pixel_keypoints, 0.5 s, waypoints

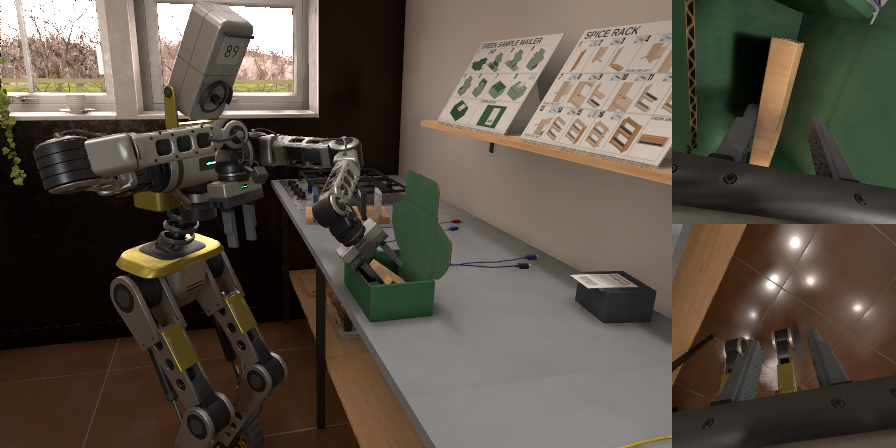R -191 28 1035, 8 97 23, -51 24 -83, 45. L 122 109 1190, 66 66 36, 72 -70 -2, 50. Base. Camera 511, 1 -96 -28

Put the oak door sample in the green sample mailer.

R398432500416513500395525500 L533512505570562508531591499 B500500500
